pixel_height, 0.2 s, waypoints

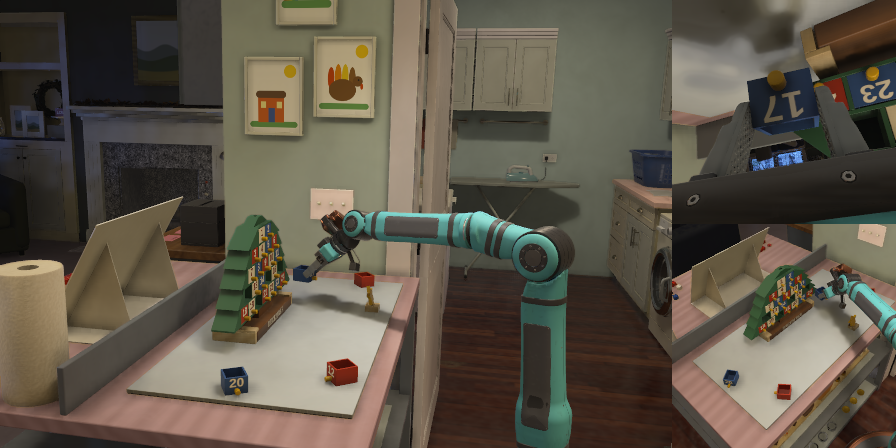R -65 521 1927, -63 71 31, -44 1 -90, 50. Base. Camera 638, 0 19 98, 100 -2 0

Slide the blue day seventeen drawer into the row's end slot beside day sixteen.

R303264146499472501494 B500500500
